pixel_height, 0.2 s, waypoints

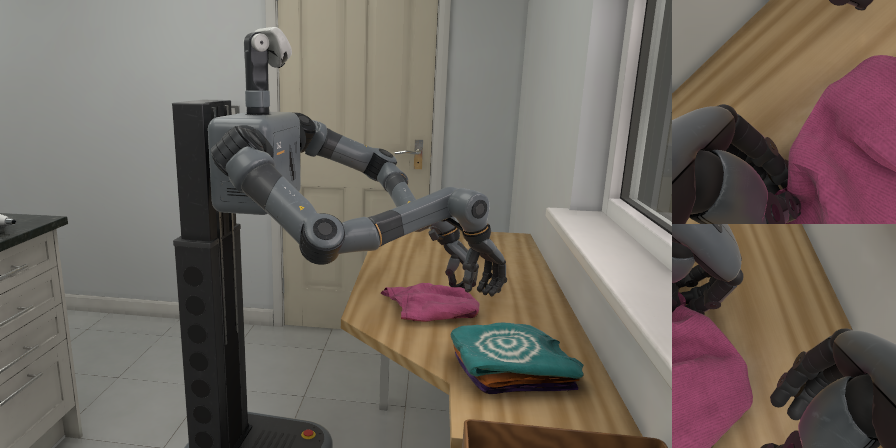R 348 513 1323, -22 97 -12, 85 25 46, 30, tips 17 23 123, 26 70 125, 6 70 125, -15 71 121. L 335 583 1485, -21 98 5, -95 -22 24, 0, tips 18 -43 121, 25 -58 125, 6 -59 125, -13 -51 121. Base. Camera 614, 0 26 97, 100 0 0

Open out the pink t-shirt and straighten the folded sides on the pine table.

R475287095499502502499t500500500i500500500m500500500r500500500 L457287031498508494500t505468482i498526488m500513494r500501500 B500500500
